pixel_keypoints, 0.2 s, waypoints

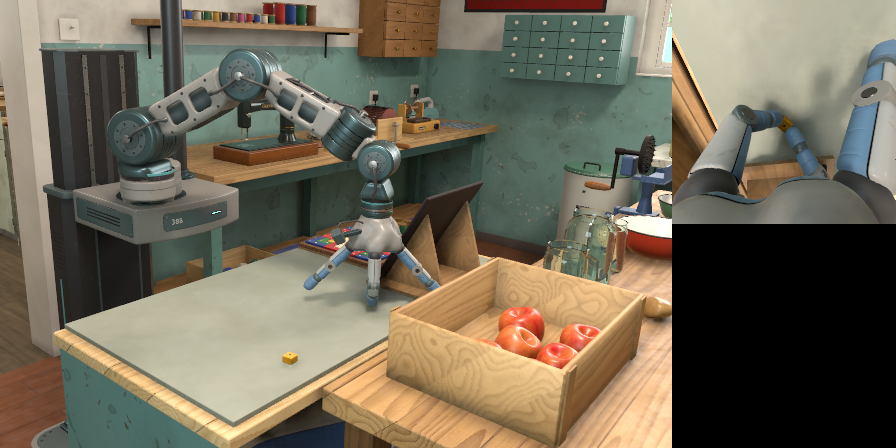R 70 135 1243, -3 96 28, 5 -28 96, 14, tips 0 -16 157, 123 0 139, 0 17 158, -123 0 139. Base. Camera 507, 3 -96 -28

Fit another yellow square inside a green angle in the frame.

R538509498535600504535595493t500506497i493500505m500491495r508500506 B500500500
